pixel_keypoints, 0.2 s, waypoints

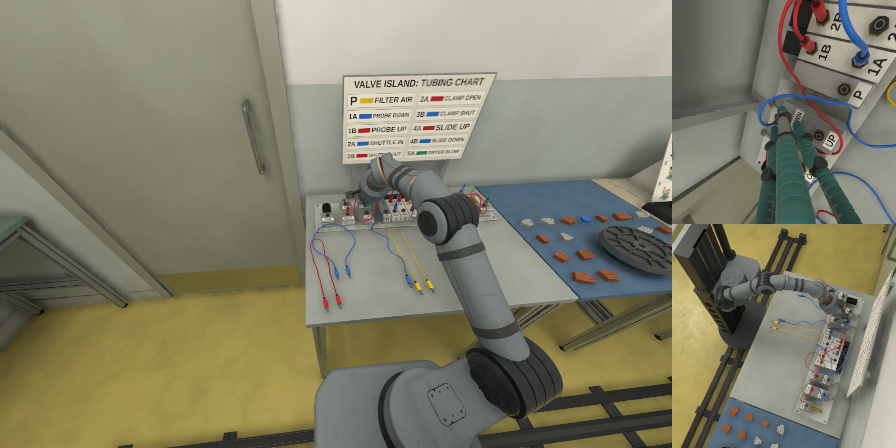R 118 -99 909, -6 17 98, 90 44 -2, 28. Base. Head -5 44. Camera 635, 0 -72 -69

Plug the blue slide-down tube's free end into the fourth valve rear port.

R537442440525453448536462448 B500499500
